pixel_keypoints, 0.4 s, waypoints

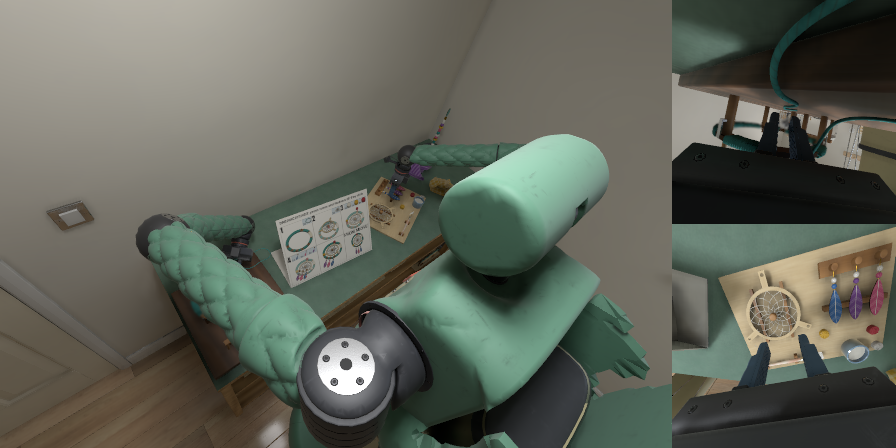R 272 -160 1448, -16 63 76, 47 -62 62, 41. L -400 207 1165, -14 96 -26, 98 17 7, 15. Base. Camera 1130, 16 -63 -76

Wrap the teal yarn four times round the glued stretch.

R564420502 L405510484403556502394554502 B500500501
